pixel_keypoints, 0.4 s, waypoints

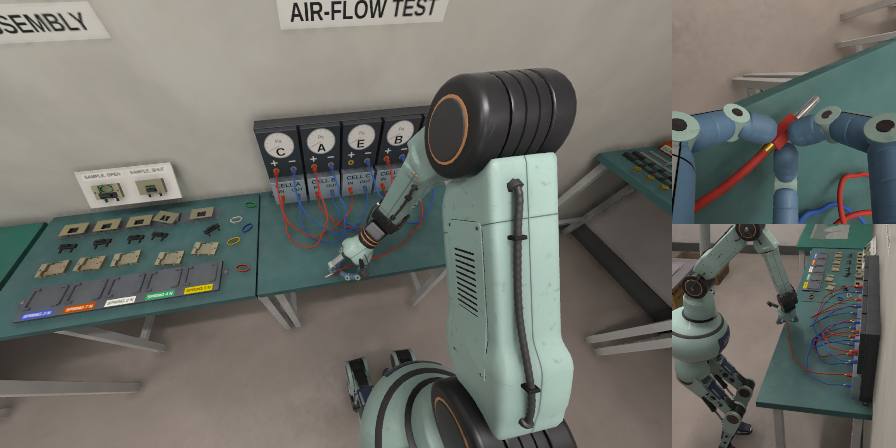R 3 149 700, -55 68 49, -75 -66 8, 11, tips 0 -14 132, 10 6 131, -12 9 132. Base. Head -10 54. Camera 693, 0 -59 -81

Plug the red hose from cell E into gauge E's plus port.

R531529462506560486502551485t500505497i497498498m507494495 B500500500 E499499
